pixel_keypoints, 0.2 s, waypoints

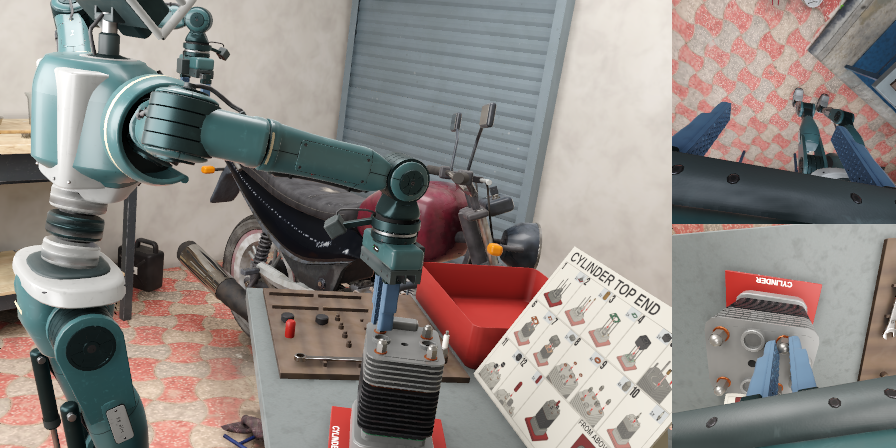R 67 136 1032, -11 96 26, -32 -28 90, 13. L -358 -298 1807, -11 96 26, 56 28 -78, 110. Base. Camera 592, 12 -96 -26

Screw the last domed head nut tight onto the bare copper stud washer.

R556521500547644506543635495 L361250500 B500500500
